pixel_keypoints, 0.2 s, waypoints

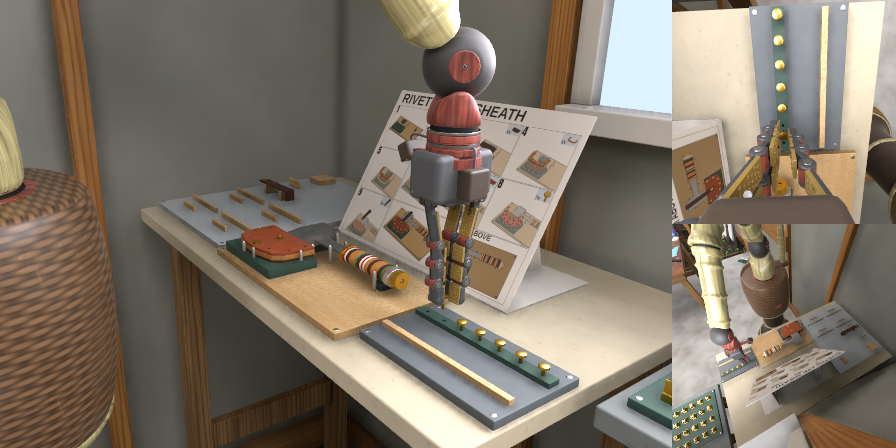R 138 81 766, 0 95 32, -83 17 -53, 10. Base. Camera 371, 0 -95 -32

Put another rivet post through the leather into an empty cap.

R595421510596552507582558511
